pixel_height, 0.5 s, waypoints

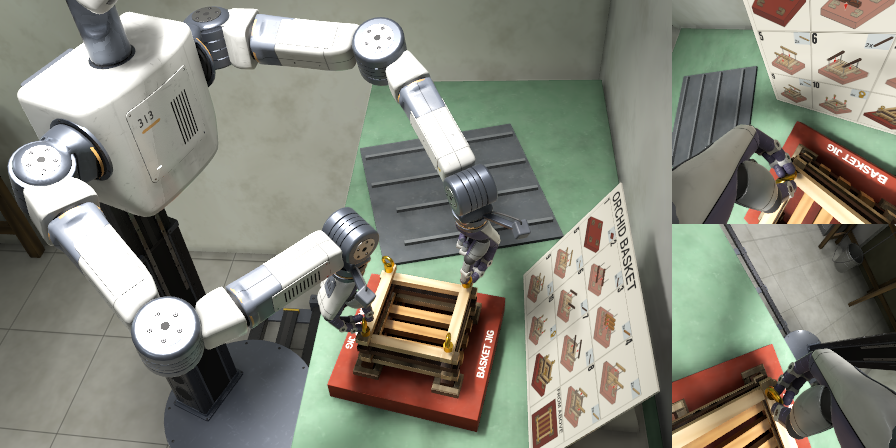R -79 1022 779, 44 88 16, -87 47 -17, 5, tips 15 36 123, 23 59 125, 6 53 122, -10 40 62, -21 39 57. L 125 1025 865, -37 88 -30, -58 -47 -66, 6, tips 14 -36 124, 23 -55 124, 7 -59 125, -10 -40 62, -21 -39 56. Base. Camera 1198, -9 70 71, 99 12 0

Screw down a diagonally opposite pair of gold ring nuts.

R361322175500382500495t503521492i498486495m500493497r500501496l500501496 L468273173500395500494t504489496i500501500m499507497r500499496l500498496
